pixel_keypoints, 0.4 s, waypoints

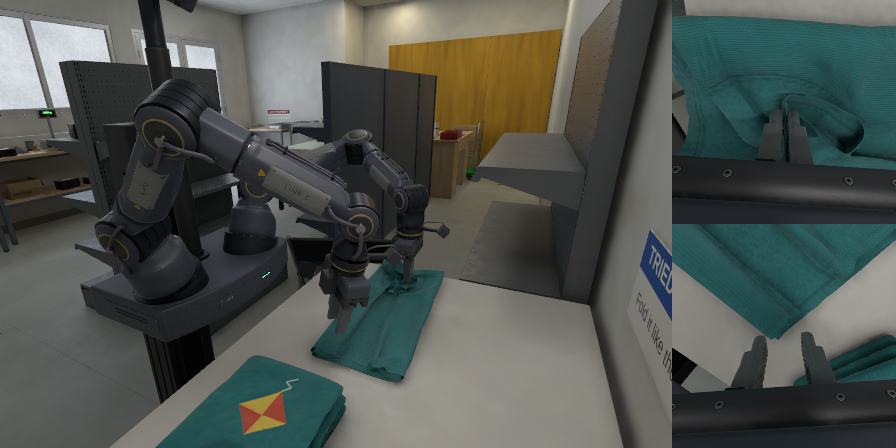R 2 187 702, -16 89 42, 37 45 -81, 33. L 200 145 997, 3 94 34, -46 31 -83, 3. Base. Camera 1302, -3 -94 -33

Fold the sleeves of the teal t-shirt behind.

R510564500 L575512504570575497574569505 B500500500
